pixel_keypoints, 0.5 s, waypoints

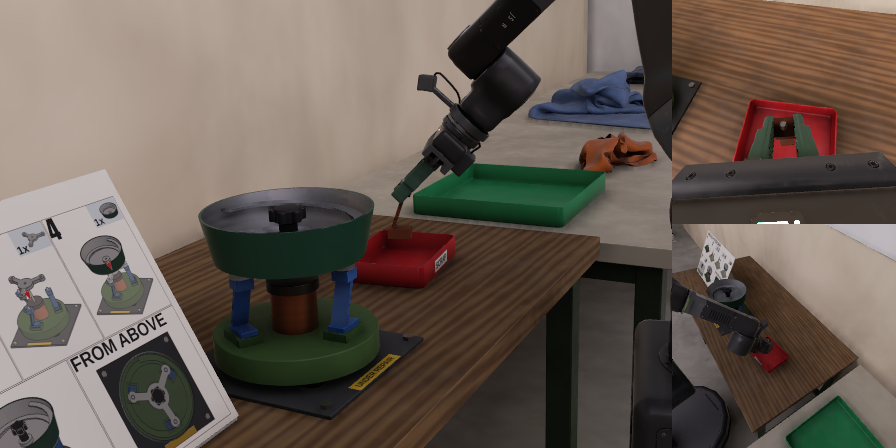R 101 -50 1403, -66 68 32, 18 -27 95, 22. Base. Camera 465, -6 -96 -27

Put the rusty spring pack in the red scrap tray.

R621380503565465510567461496 B500500500
